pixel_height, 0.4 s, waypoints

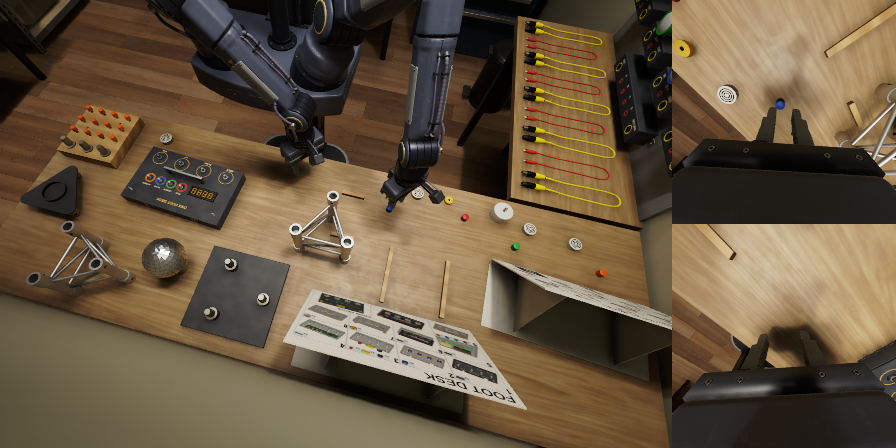R -69 795 530, -1 100 0, -81 0 -59, 45. L 189 770 407, -1 100 0, -80 0 -59, 22. Base. Camera 858, 3 92 40, 100 -3 0

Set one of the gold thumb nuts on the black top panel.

R303165063 L395200089 B497539500
